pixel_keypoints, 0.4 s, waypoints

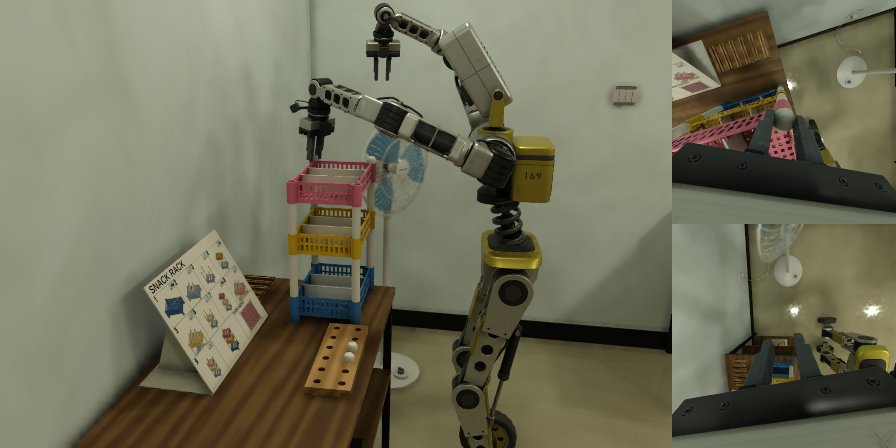R 156 -503 2222, 0 87 50, 100 -1 2, 27. L -67 -211 2003, -11 90 42, 66 -24 71, 26. Base. Camera 867, -1 -95 -32

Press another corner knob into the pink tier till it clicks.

R546227500538279500551279500 L481341500484394504470400496 B500500500
